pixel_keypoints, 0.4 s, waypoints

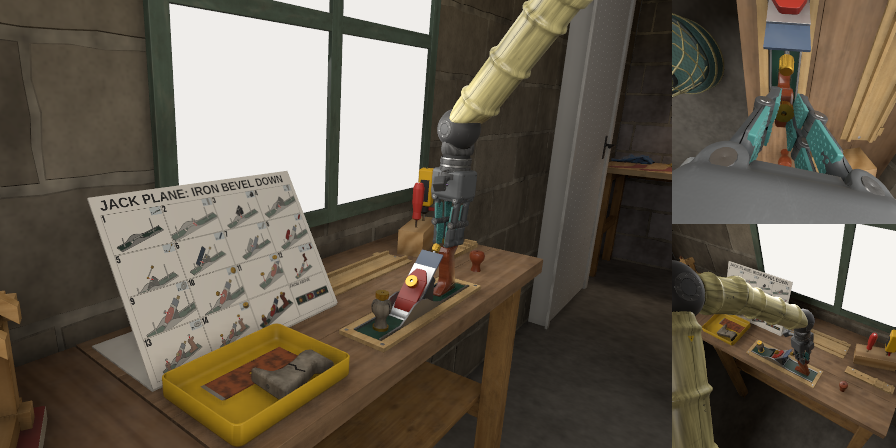R 245 27 1069, -4 97 25, -59 -22 77, 19. Base. Camera 426, 3 -97 -26

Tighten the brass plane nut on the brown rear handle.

R615436500620521497602513504 B500500500
